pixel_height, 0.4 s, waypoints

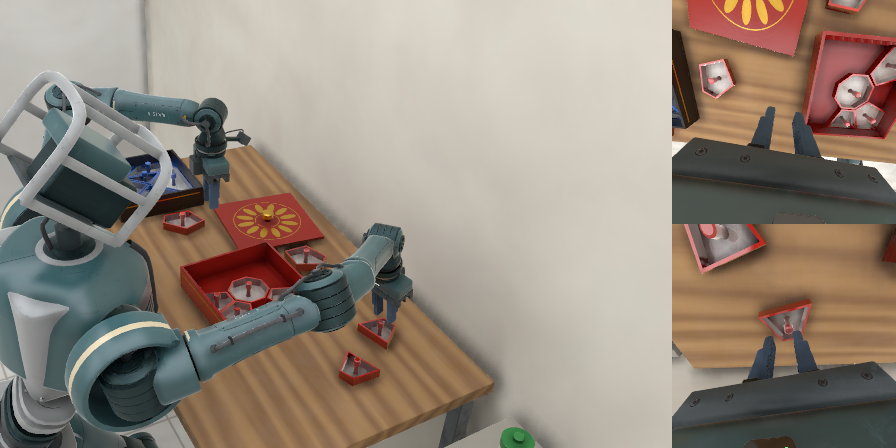R 198 1031 1247, 13 98 14, -71 0 70, 26. L -198 927 1477, 0 100 0, 45 0 -89, 26. Base. Camera 1103, 5 55 84, 100 -9 0

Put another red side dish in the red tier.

R381317051501500500500 L210198177 B500500500
